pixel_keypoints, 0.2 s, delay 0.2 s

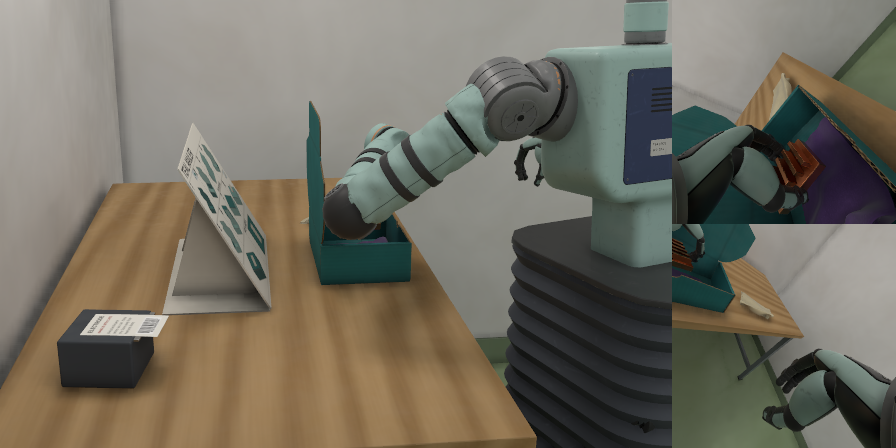R 418 -99 1809, -6 93 37, -57 -33 75, 28, tips 12 19 105, 18 60 105, 4 60 106. L 52 -8 1738, -17 96 24, 31 29 -91, 39, tips 13 -13 105, 17 -64 105, 3 -64 105. Base. Camera 600, 0 -95 -30

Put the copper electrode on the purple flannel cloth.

R699350500699434501684426499t500500500i500500500m500500500 L532435507527523511520513503t503464489i500524493m501513497 B500500500
